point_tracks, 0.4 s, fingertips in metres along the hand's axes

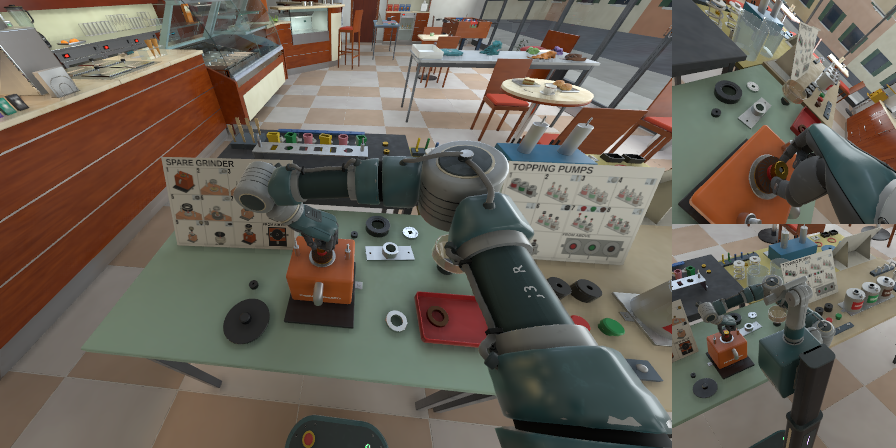R -36 52 562, 0 70 72, 100 -6 6, 11, tips 15 28 124, 15 64 125, 6 44 74, -10 40 65, -21 39 59. Base. Head 6 46. Camera 630, 0 -69 -72
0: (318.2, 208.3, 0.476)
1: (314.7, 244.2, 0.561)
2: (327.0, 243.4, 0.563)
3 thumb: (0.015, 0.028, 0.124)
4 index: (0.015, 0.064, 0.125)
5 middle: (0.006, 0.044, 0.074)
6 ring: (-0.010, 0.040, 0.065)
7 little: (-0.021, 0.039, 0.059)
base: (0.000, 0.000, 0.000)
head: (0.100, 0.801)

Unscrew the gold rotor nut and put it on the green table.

0: (318.3, 208.1, 0.476)
1: (318.0, 245.9, 0.557)
2: (324.0, 241.5, 0.567)
3 thumb: (0.017, 0.046, 0.118)
4 index: (0.018, 0.044, 0.118)
5 middle: (0.006, 0.044, 0.069)
6 ring: (-0.010, 0.040, 0.061)
7 little: (-0.021, 0.040, 0.055)
